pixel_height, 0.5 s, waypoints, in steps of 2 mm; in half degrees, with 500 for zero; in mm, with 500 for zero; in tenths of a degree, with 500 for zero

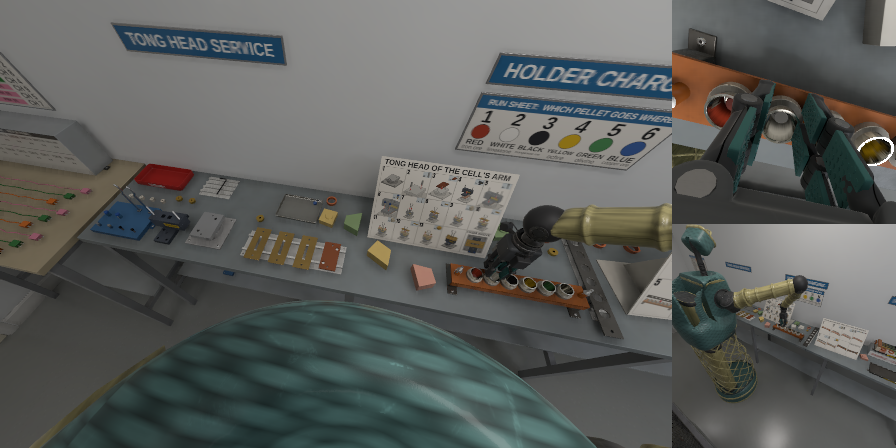R 492 696 333, 1 100 -2, 98 -2 -20, 28. Base. Camera 1636, 0 81 59, 100 0 0

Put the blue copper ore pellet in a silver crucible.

R496260488 B500500500
